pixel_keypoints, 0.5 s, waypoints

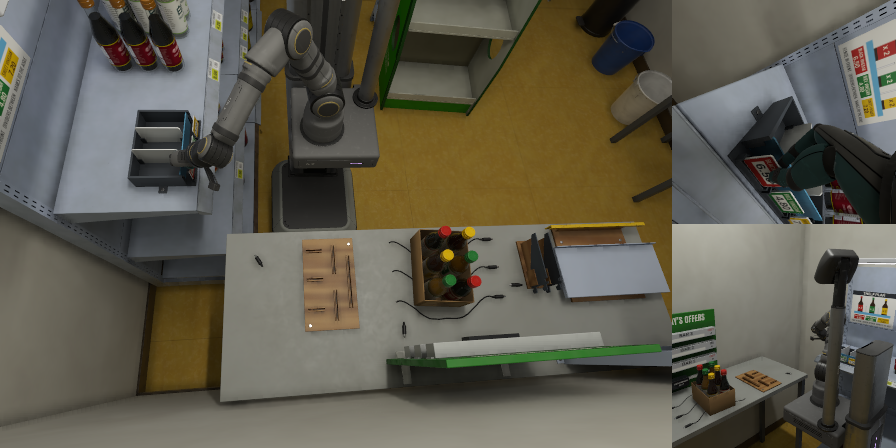R -407 -165 1002, -13 -1 99, -99 -8 -13, 0, tips 13 33 105, 14 43 105, 5 37 59. Base. Camera 1098, 9 -35 -93

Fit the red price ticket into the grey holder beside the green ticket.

R341403510357414509350413509t501507498i501497498m500500500 B500500500
